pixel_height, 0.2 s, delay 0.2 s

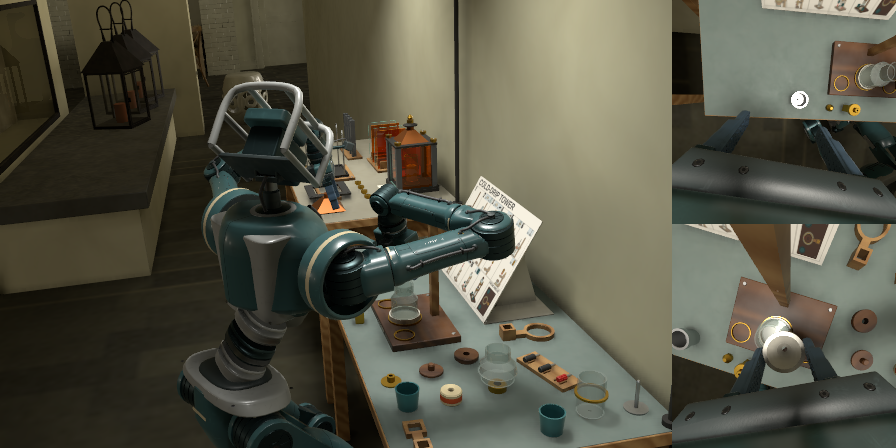R 125 728 1592, 21 96 17, 64 0 -77, 52. L -44 629 1890, 25 97 0, 0 0 -100, 92. Base. Camera 897, -2 35 94, 100 7 0

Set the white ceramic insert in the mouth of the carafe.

R402271152500500501490 L334198269 B500500500
